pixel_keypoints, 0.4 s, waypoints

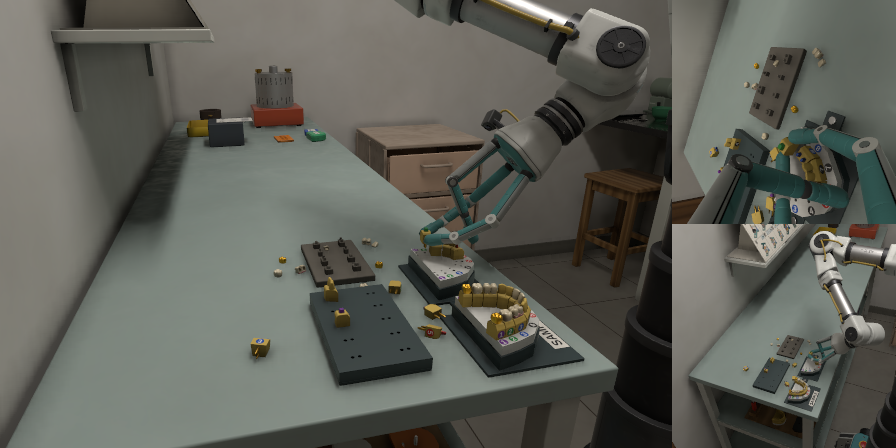R 126 9 660, -74 64 19, 67 70 23, 41, tips 0 53 154, 12 5 200, -13 6 200. Base. Camera 311, -1 -93 -36

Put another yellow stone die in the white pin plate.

R659434507580502509600536504t500501500i496499499m503500499 B500500500
